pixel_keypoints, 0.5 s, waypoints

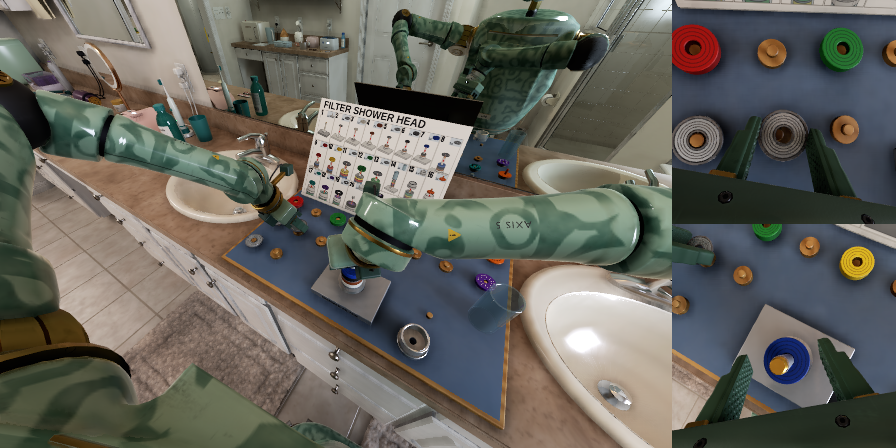R 36 67 445, -8 29 95, 99 -11 12, 64. L -106 -3 624, 35 40 85, 70 49 -52, 44. Base. Camera 493, 0 -70 -71

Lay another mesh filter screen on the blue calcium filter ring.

R580476371530515408576508406 L443441305480500312471478328 B500500500
